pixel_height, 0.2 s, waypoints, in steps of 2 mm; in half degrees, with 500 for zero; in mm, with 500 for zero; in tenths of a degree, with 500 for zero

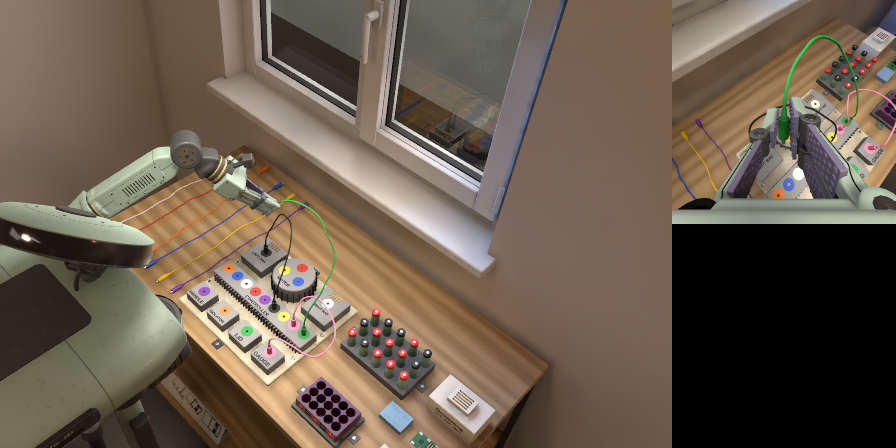R -115 1090 1126, 73 68 3, 4 0 -100, 12. Base. Camera 2170, 3 71 70, 100 -4 0

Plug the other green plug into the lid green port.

R268203540500500500498 B404456498
